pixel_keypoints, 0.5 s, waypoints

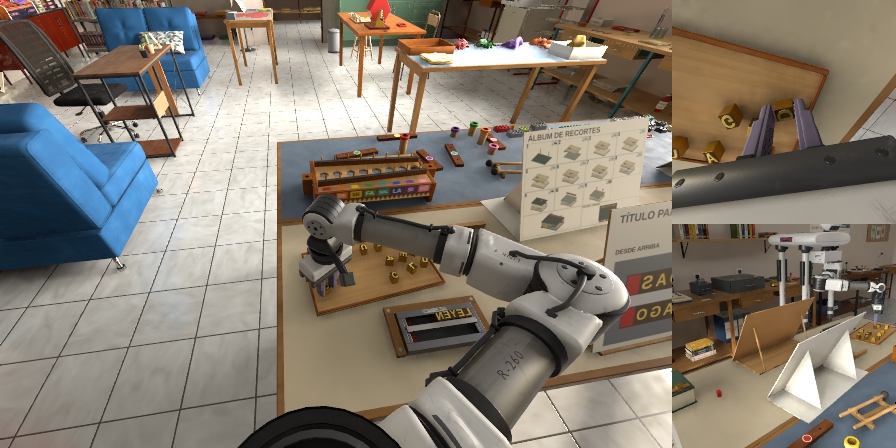R -22 147 668, -1 72 69, -73 47 -50, 24. Base. Head -8 43. Camera 600, 0 -73 -69

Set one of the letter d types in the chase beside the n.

R489536483493583476487590494 B500500500
